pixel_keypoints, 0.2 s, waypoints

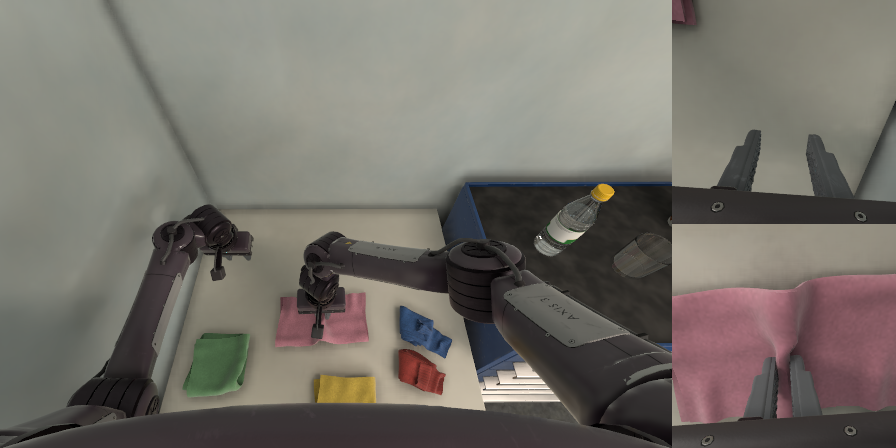R -34 236 821, 0 58 82, -100 4 -2, 10. L -259 84 836, 0 39 92, -100 -1 0, 39. Base. Head 0 54. Camera 1642, 0 -58 -82

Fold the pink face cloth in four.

R483605486490632487481633488 L388522500 B500500500
